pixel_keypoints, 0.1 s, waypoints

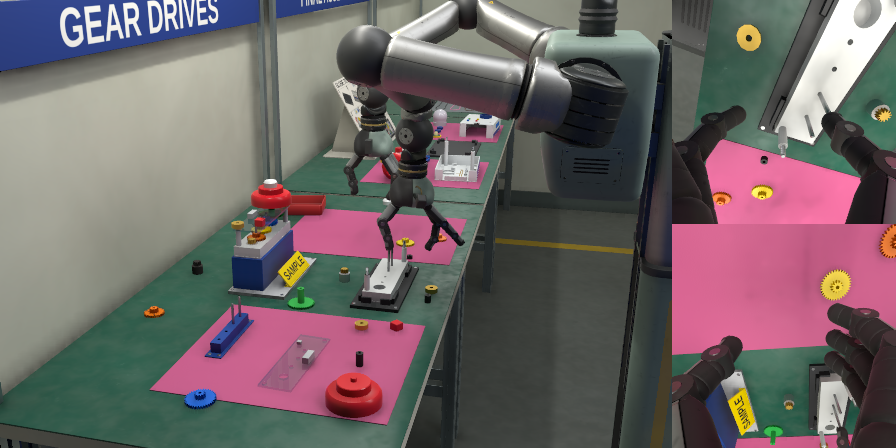R 88 -82 1833, 1 95 32, 96 8 -26, 71, tips 0 -46 145, 23 44 147, 0 44 147, -23 44 147. L 154 40 1613, -1 95 32, -100 0 -5, 64, tips 0 42 144, 23 -103 129, 0 -40 147, -23 -100 131. Base. Camera 642, -1 -95 -32

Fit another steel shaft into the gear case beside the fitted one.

R536374500515445500556449499t500500500i500500500m500500500r500500500 L574455501551538501594536501t500502501i500500499m500500500r500497497 B500499500
